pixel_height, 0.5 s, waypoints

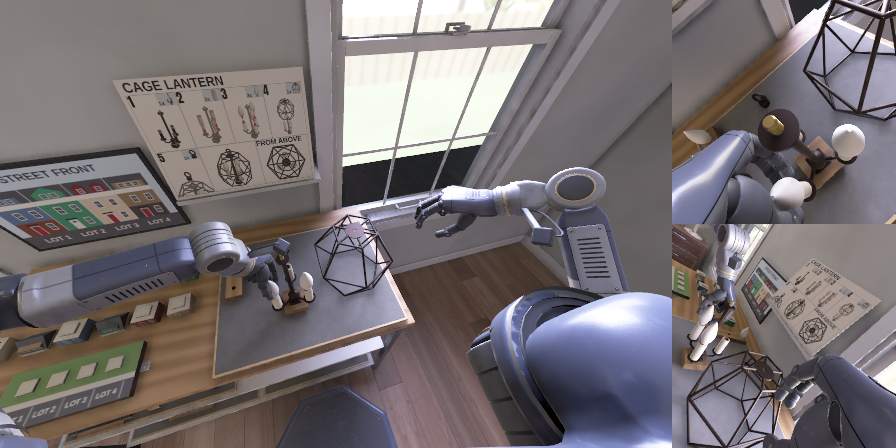R 222 393 349, -32 94 14, -86 -35 37, 36, tips 15 21 124, 23 72 125, 6 72 125, -10 40 66, -21 39 59. L -166 534 265, 16 93 -33, 8 -35 -94, 27, tips 16 -25 124, 24 -68 125, 5 -68 124, -10 -40 60, -21 -40 54. Base. Camera 706, 0 74 68, 100 0 0

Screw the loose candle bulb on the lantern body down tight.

R430227313500500500499t500500500i500500500m500500500r500500500l500500499 L270288172500528500505t500503500i500496500m500497500r500500501l500500500
